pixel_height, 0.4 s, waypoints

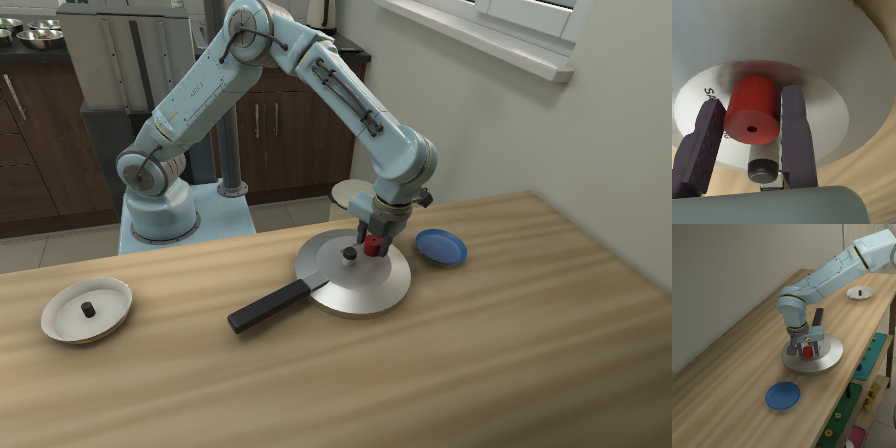R 133 457 505, 0 100 0, 78 0 -63, 41. Camera 509, 6 63 78, 99 -10 0

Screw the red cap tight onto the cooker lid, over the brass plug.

R381242053501394501499
